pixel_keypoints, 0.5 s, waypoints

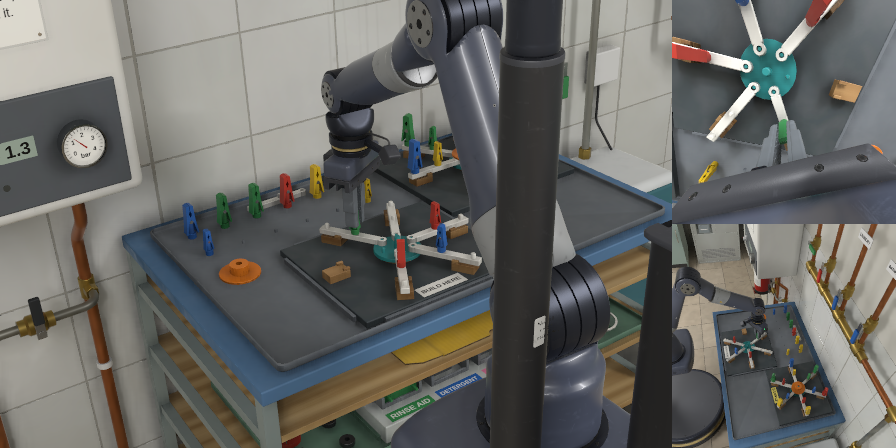R 31 -12 1504, 5 88 47, -47 44 -77, 11. Base. Camera 772, -6 -88 -47

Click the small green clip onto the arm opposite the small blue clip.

R514391501524481503513498497 B500500500
